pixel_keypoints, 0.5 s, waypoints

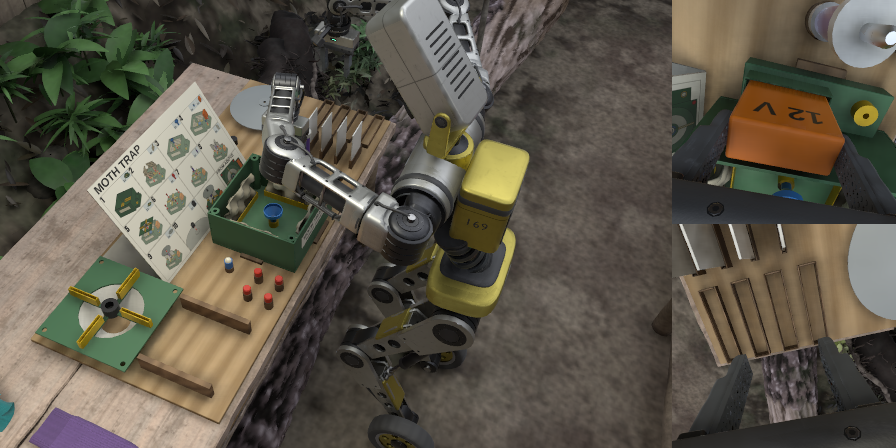R -1 -429 1773, -3 65 76, -92 -32 23, 55. L -133 -180 1675, -6 70 71, 92 32 -23, 80. Base. Camera 1289, 3 -65 -76

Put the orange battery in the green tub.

R500210500 L449343504468409503430390504 B500500500
